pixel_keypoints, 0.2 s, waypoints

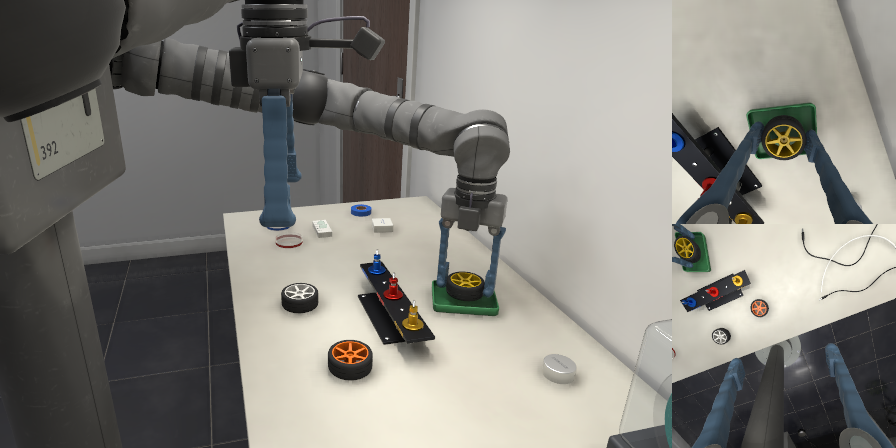R -59 -35 580, 0 92 39, 2 39 -92, 124. L 228 101 923, 0 92 39, 91 16 -38, 63. Camera 491, 0 -92 -39

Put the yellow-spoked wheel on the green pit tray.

L634495502648595504606583499
